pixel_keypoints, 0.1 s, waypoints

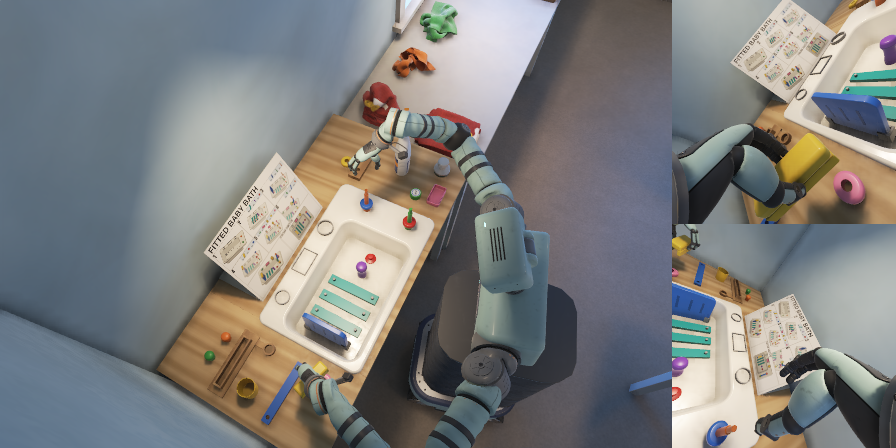R 94 -172 1447, 7 47 88, -98 20 -2, 57, tips 13 5 105, 18 74 106, 3 74 106. L -71 444 1333, 8 47 88, 72 59 -38, 30, tips 12 -17 104, 17 -59 105, 3 -60 105. Base. Camera 1597, -8 -47 -88

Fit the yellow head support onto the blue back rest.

R528382500540413500519420500t500500500i500500500m500500500 L471692511480713512474697509t501478494i500515496m500509497 B500499501
